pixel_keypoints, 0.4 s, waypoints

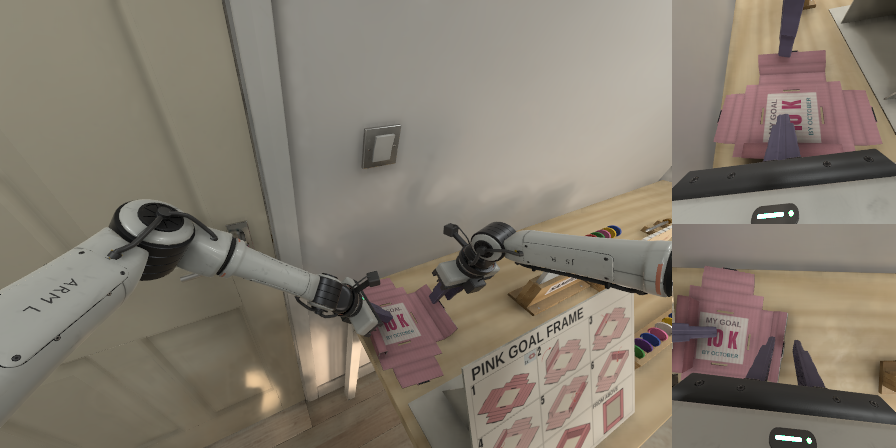R 286 197 655, -5 63 77, 97 -16 20, 34. L 136 251 651, 62 44 65, 38 56 -74, 0. Base. Camera 611, 0 -80 -60

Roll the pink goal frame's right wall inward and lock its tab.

R613584510586616508603611508 L525626509551647504545635513 B500500500
